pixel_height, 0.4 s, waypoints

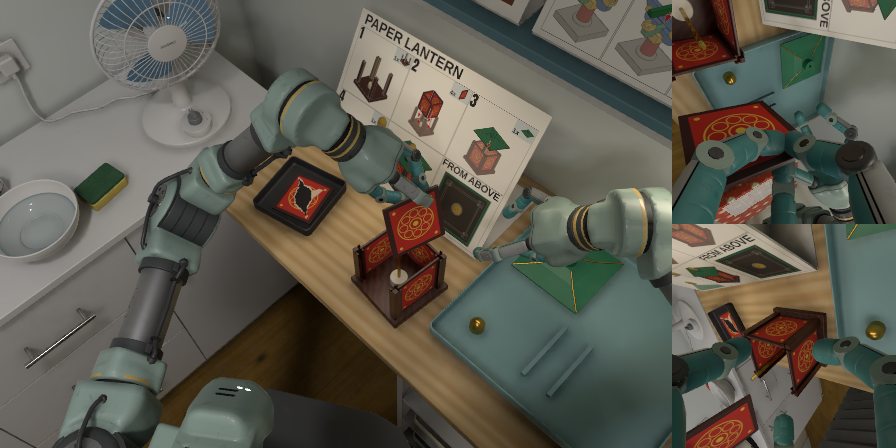R 196 824 513, -45 78 43, -11 43 -89, 68, tips 0 -36 147, 29 16 147, -49 28 146. L 61 743 541, 63 78 -2, 37 -27 89, 1, tips 0 7 146, 7 -3 145, -9 -6 146. Base. Camera 1033, -7 83 55, 100 8 0

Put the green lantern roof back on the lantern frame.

R559242119472465449487t500505500i498499500m512493500 L402207280525579506503t500485491i483509488m520513487 B501500500
